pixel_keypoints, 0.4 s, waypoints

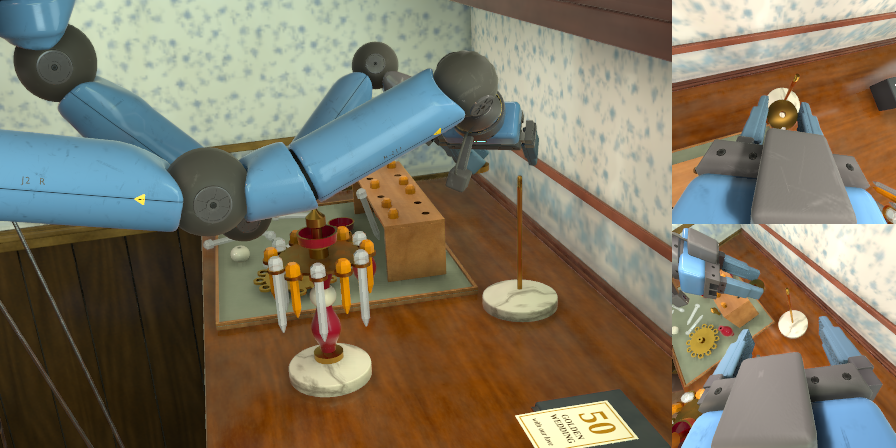R 224 -101 1115, 33 27 90, 93 6 -36, 94. L 229 -107 1289, 74 67 5, -27 36 -89, 43. Base. Camera 637, -8 -93 -36

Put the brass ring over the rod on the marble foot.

R642342500 L624318471679401477680388467 B500500500
